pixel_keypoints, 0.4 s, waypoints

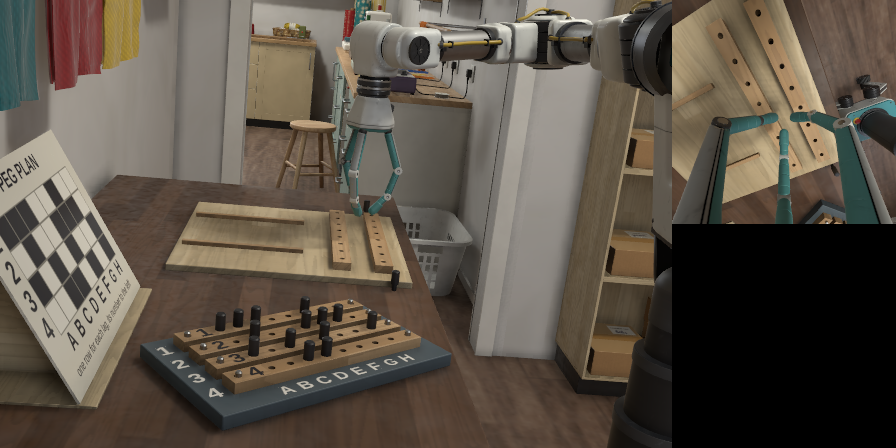R 48 -30 1487, -8 96 26, 59 26 -77, 22, tips 0 -17 200, 15 9 200, -15 9 200. Base. Camera 453, 9 -96 -27

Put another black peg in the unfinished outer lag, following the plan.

R536360580525447577535453580t500500500i500500500m500500500 B500500500
